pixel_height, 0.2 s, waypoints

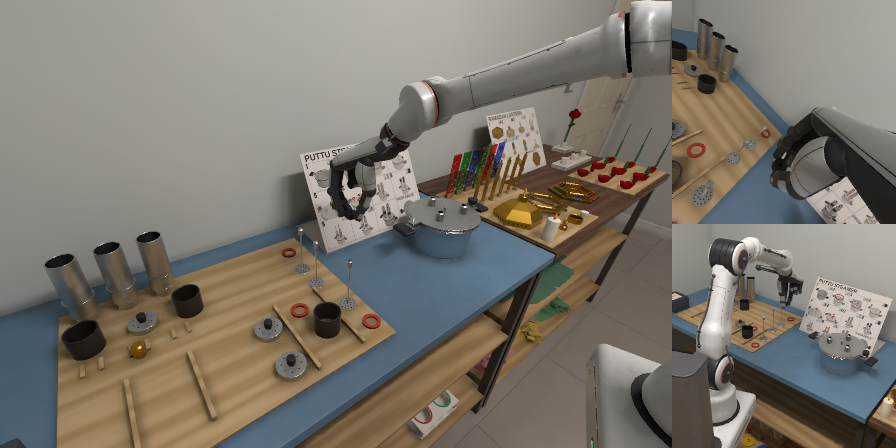R 41 365 691, -2 100 1, -79 -2 61, 17, tips 22 43 177, 34 83 178, 8 81 178, -14 61 80, -31 59 72. Base. Camera 571, 1 50 86, 100 -2 0

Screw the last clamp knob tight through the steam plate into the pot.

R367205205502518498485t500514497i499494498m501494497r500500500l501500500
